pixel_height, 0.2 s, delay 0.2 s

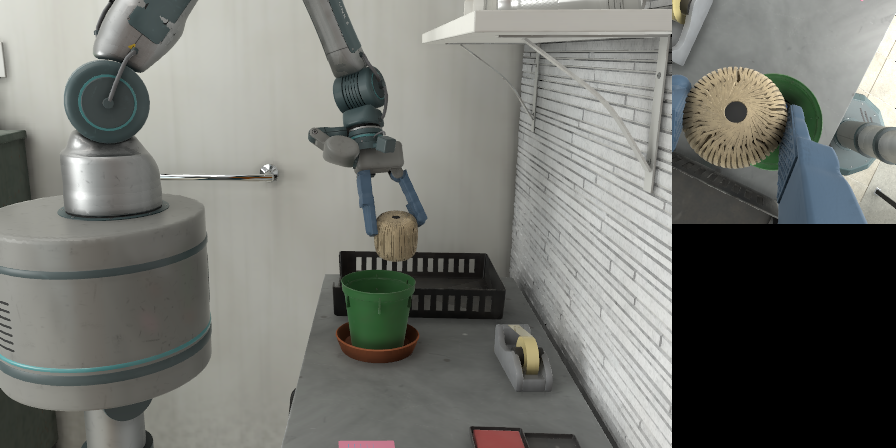R 69 294 1137, 10 92 -38, -99 5 -15, 70. Camera 518, 0 24 97, 100 0 0

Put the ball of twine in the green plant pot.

R359237208501506506490
